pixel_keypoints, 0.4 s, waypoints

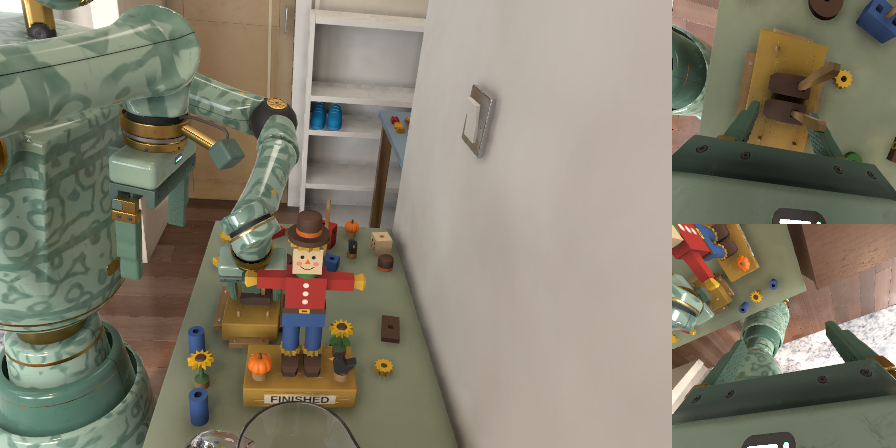R -208 18 581, -17 86 48, -12 47 -87, 110. L -150 128 934, -9 60 80, 100 4 8, 66. Base. Camera 635, 8 -87 -48

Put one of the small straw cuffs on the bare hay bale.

R321377500 L421498447445561451401557453 B500500500
